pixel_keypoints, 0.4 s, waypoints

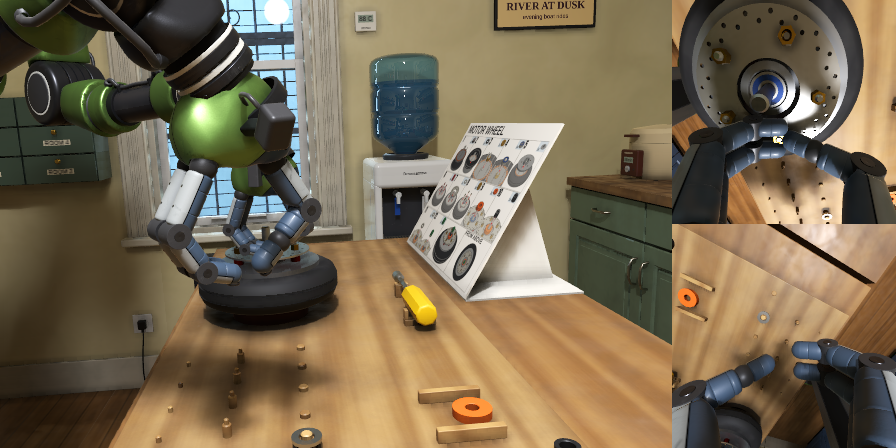R -71 41 428, 4 98 18, -81 14 -58, 16, tips 0 -17 130, 12 16 131, -12 16 131. L -91 45 761, 2 98 19, 97 2 -24, 0, tips 0 7 128, 12 -5 129, -12 -5 129. Base. Camera 284, -4 -98 -18

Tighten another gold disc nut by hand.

R395341500430571503382586497t500501500i500500500m500500500 L426418501438549497426549501t500496498i500503499m500502499 B500500500
